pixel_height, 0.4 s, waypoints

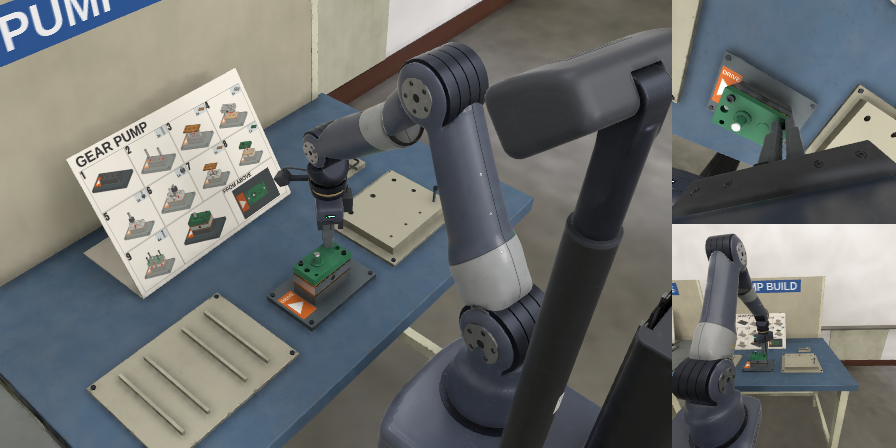R 0 985 1037, 1 100 0, -9 0 100, 8. Base. Camera 1081, 1 67 74, 100 -2 0

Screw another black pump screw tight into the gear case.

R327237096499396501515 B500500500
